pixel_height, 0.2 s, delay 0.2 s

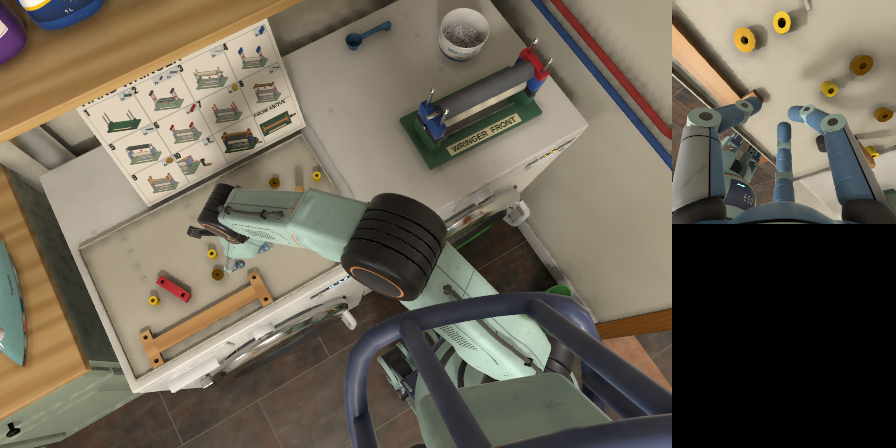R -182 1048 261, 0 100 0, 53 0 85, 27, tips 0 -37 147, 12 7 147, -12 7 147. Base. Camera 1125, 0 96 29, 100 0 0

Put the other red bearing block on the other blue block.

R250248077500500500501t500499499i500500500m500500500 B501563500
